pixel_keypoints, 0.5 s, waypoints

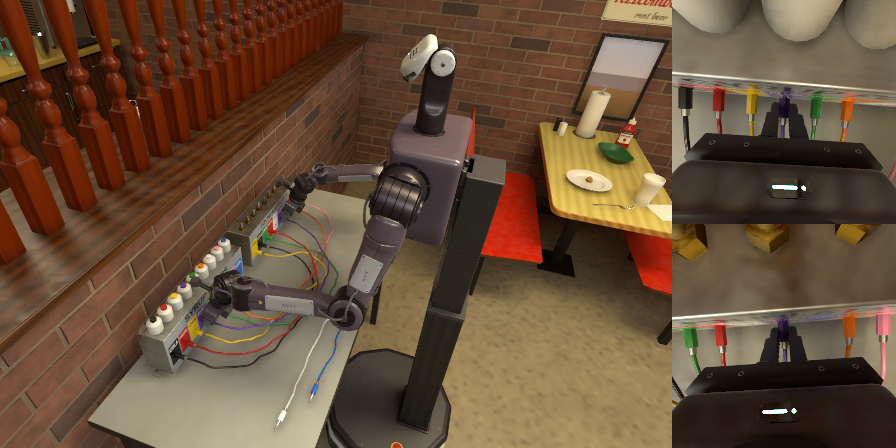R -214 -25 1753, -45 63 63, 31 -56 77, 13. L -394 298 1303, -45 63 63, 31 -55 77, 13. Base. Camera 1878, 5 -80 -60

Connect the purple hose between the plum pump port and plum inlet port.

R457459500444489503446485497 L380609501370634497366641505 B500500500
